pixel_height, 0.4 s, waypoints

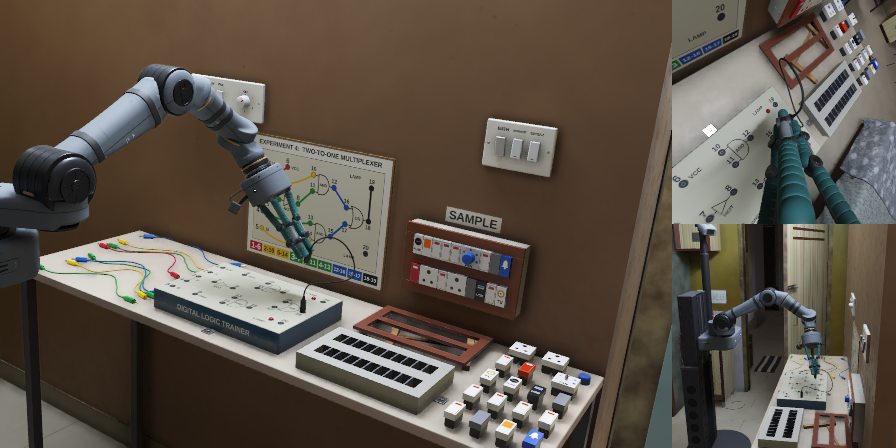R -34 518 1539, 55 82 -17, 73 -57 -38, 15. Base. Camera 682, 2 28 96, 100 -7 0

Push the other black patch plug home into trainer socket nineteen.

R317259147491502474485 B500500500
